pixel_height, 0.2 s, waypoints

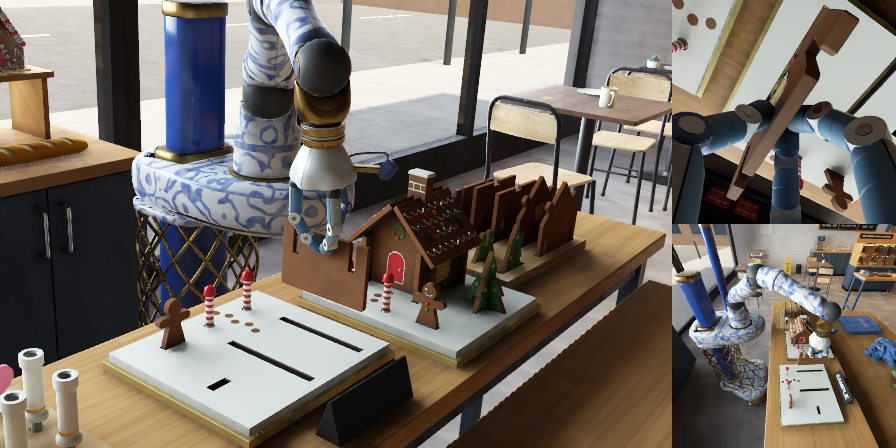R 5 404 1070, 5 100 7, -60 9 -79, 5, tips 0 -16 146, 8 5 145, -5 5 145. Base. Camera 573, 2 33 94, 100 -6 0

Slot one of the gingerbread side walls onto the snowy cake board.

R321266132499501500495t500508495i494496497m508492494 B500500500
